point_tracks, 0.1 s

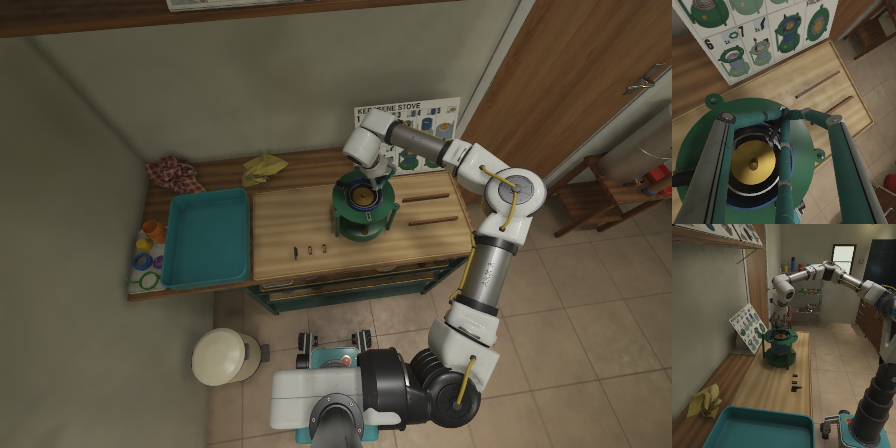R 167 -159 998, 35 12 93, 63 70 -33, 3, tips 0 -10 199, 5 5 199, -4 5 198. Base. Camera 1044, 0 -44 -90
0: (375.1, 167.3, 0.887)
1: (380.5, 175.5, 1.002)
2: (385.0, 179.7, 0.995)
3: (0.000, -0.010, 0.199)
4: (0.005, 0.005, 0.199)
5: (-0.004, 0.005, 0.198)
base: (0.000, 0.000, 0.000)

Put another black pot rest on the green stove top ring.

0: (375.0, 167.5, 0.888)
1: (380.3, 175.6, 1.003)
2: (385.1, 180.1, 0.995)
3: (0.000, -0.011, 0.199)
4: (0.005, 0.004, 0.199)
5: (-0.005, 0.004, 0.198)
